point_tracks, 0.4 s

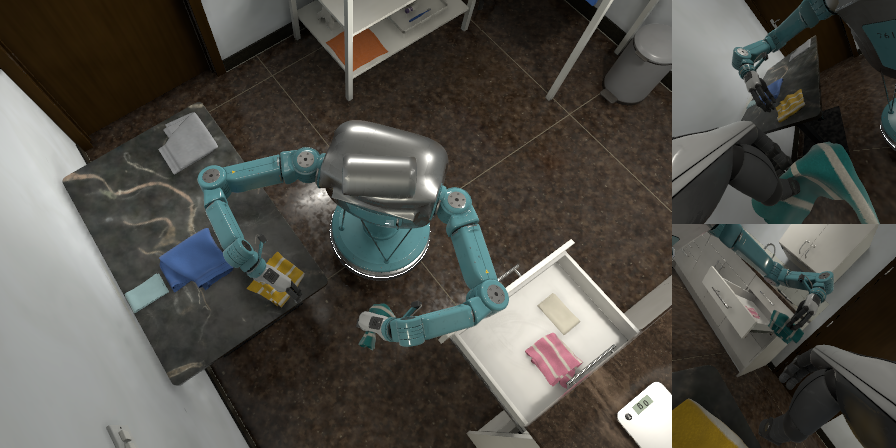R -148 212 1591, 24 49 84, 78 42 -47, 56, tips 15 12 125, 21 82 125, 4 82 125. L 106 306 1508, 4 36 93, 95 28 -15, 4, tips 14 -32 125, 21 -50 125, 4 -51 125. Base. Camera 2409, -3 -37 -93
0: (275.2, 274.6, 1.490)
1: (279.4, 284.3, 1.609)
2: (297.0, 295.7, 1.573)
3: (0.015, 0.012, 0.125)
4: (0.021, 0.082, 0.125)
5: (0.004, 0.082, 0.125)
10: (371.4, 317.5, 1.397)
11: (374.0, 326.3, 1.507)
12: (366.4, 323.8, 1.510)
13: (0.014, -0.032, 0.125)
14: (0.021, -0.050, 0.125)
15: (0.004, -0.051, 0.125)
base: (0.000, 0.000, 0.000)

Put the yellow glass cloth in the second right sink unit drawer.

0: (274.5, 272.8, 1.496)
1: (277.9, 282.0, 1.615)
2: (295.6, 293.5, 1.582)
3: (0.015, 0.011, 0.125)
10: (371.4, 317.5, 1.397)
11: (373.4, 326.1, 1.507)
12: (367.0, 324.0, 1.510)
13: (0.016, -0.045, 0.121)
14: (0.020, -0.043, 0.122)
15: (0.004, -0.047, 0.123)
